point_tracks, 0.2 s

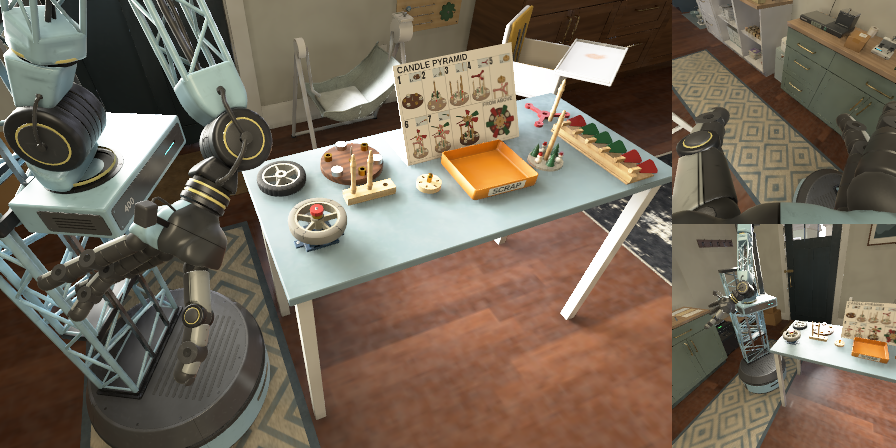R -252 135 517, -41 89 -19, -89 -35 29, 151, tips 0 -88 176, 30 125 157, 0 86 179, -30 125 157. Base. Camera 803, -3 -71 -70
0: (178.7, 244.9, 0.540)
1: (185.7, 362.8, 0.492)
2: (82.7, 304.2, 0.542)
3: (0.000, -0.088, 0.176)
4: (0.030, 0.125, 0.157)
5: (0.000, 0.086, 0.179)
6: (-0.030, 0.125, 0.157)
base: (0.000, 0.000, 0.000)

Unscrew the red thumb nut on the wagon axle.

0: (192.4, 223.7, 0.558)
1: (183.0, 331.2, 0.495)
2: (125.6, 288.1, 0.589)
3: (0.000, -0.078, 0.176)
4: (0.030, 0.124, 0.157)
5: (0.000, 0.076, 0.178)
6: (-0.030, 0.124, 0.157)
